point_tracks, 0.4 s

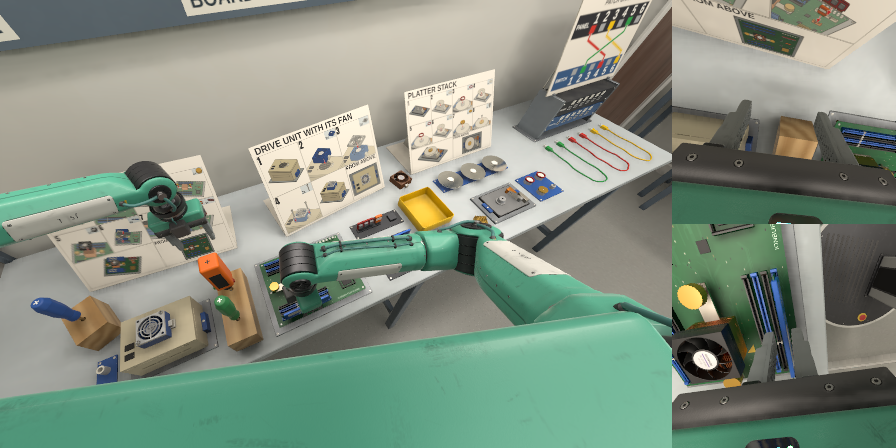R -74 201 670, -1 58 81, 42 74 -52, 18. L -371 42 687, -1 59 81, 90 -34 26, 70. Base. Camera 1581, 0 -59 -81
0: (301.7, 282.4, 0.572)
1: (303.6, 294.3, 0.680)
2: (308.9, 307.4, 0.660)
10: (172.4, 210.5, 0.590)
11: (212.2, 233.0, 0.699)
12: (176.8, 245.0, 0.676)
base: (0.000, 0.000, 0.000)

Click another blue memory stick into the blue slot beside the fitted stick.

0: (339.2, 257.6, 0.586)
1: (335.3, 273.3, 0.693)
2: (341.4, 285.6, 0.673)
10: (172.8, 210.4, 0.591)
11: (212.5, 233.0, 0.699)
12: (177.1, 244.9, 0.676)
